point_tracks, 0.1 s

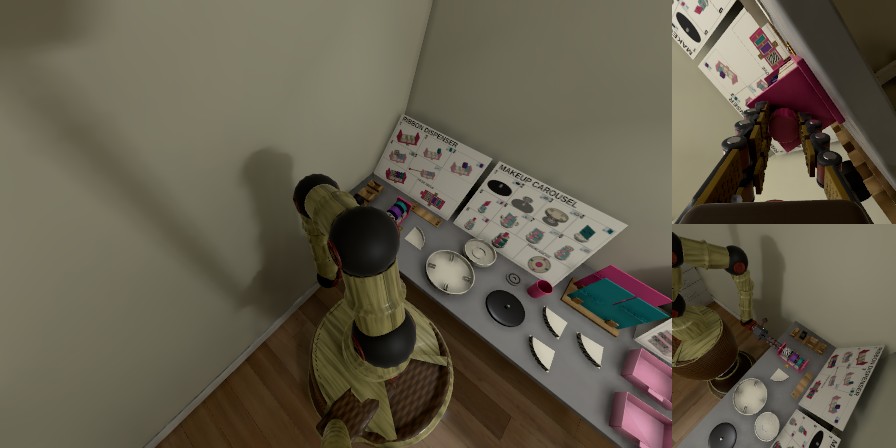R 163 28 1038, 69 -60 40, -41 13 90, 28. Base. Camera 931, 0 -55 -83
0: (355.4, 248.4, 0.989)
1: (378.1, 229.1, 1.016)
2: (371.7, 230.3, 1.059)
base: (0.000, 0.000, 0.000)

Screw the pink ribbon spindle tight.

0: (355.7, 248.6, 0.988)
1: (378.1, 229.6, 1.018)
2: (372.1, 230.2, 1.055)
